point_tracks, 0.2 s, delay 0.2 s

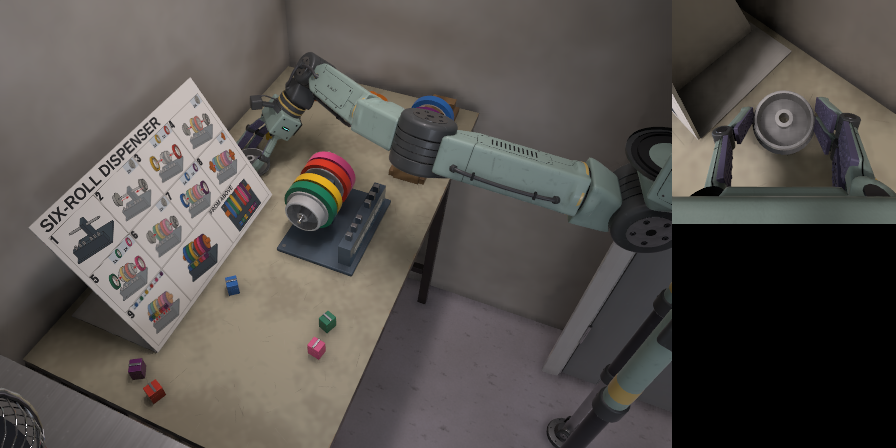R -195 -155 1263, -62 65 44, -29 -71 64, 76. Base. Camera 864, -1 -67 -74
0: (280.0, 116.6, 1.211)
1: (253.8, 168.6, 1.232)
2: (245.8, 142.2, 1.294)
base: (0.000, 0.000, 0.000)

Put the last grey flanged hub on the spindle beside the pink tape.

0: (279.9, 116.6, 1.210)
1: (253.2, 166.9, 1.236)
2: (246.2, 143.7, 1.290)
